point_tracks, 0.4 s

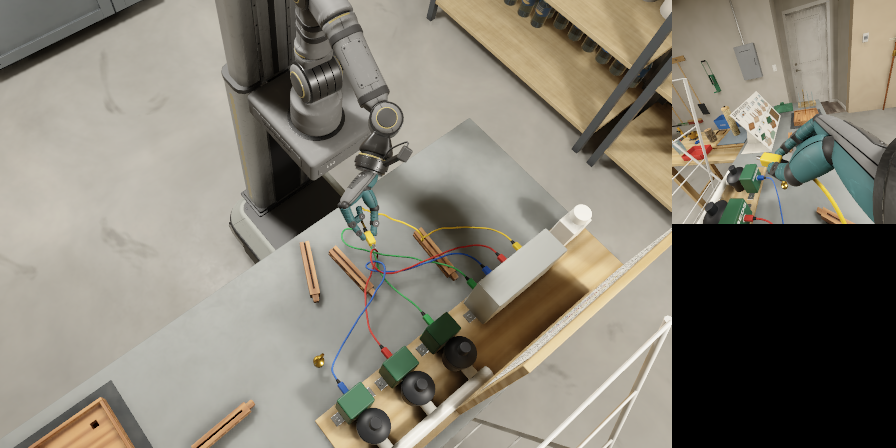R 57 17 1106, 31 94 17, -92 34 -20, 4, tips 13 27 104, 13 48 106, 5 38 53. Base. Camera 1350, 4 -43 -90
0: (346.1, 171.7, 1.085)
1: (371.0, 229.9, 1.108)
2: (359.7, 234.2, 1.103)
3: (0.013, 0.027, 0.104)
4: (0.013, 0.048, 0.106)
5: (0.005, 0.038, 0.053)
base: (0.000, 0.000, 0.000)

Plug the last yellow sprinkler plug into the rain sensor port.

0: (346.9, 171.4, 1.086)
1: (370.8, 230.0, 1.108)
2: (361.2, 233.6, 1.104)
3: (0.015, 0.040, 0.100)
4: (0.016, 0.035, 0.101)
5: (0.005, 0.037, 0.053)
base: (0.000, 0.106, 0.000)
